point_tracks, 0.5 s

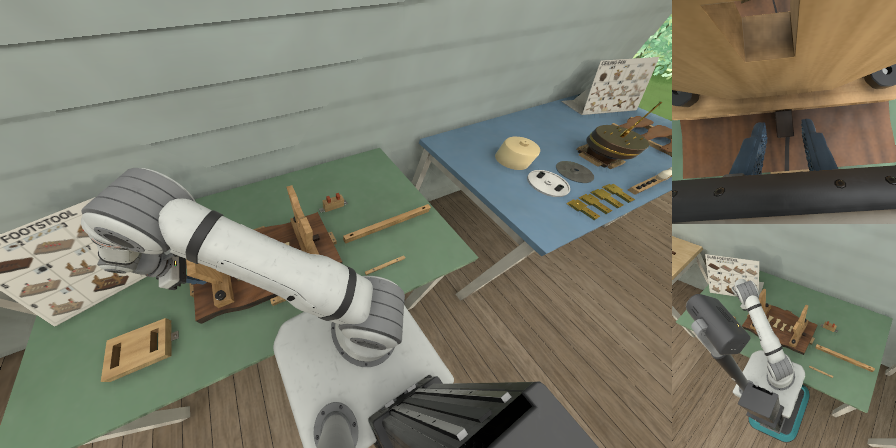R -444 169 740, 39 40 83, 39 75 -54, 35. Base. Camera 777, 0 -59 -81
0: (163.6, 265.5, 0.640)
1: (200.2, 267.2, 0.755)
2: (201.3, 281.6, 0.726)
base: (0.000, 0.000, 0.000)

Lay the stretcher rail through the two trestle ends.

0: (125.7, 244.3, 0.547)
1: (173.9, 248.9, 0.663)
2: (174.2, 266.4, 0.631)
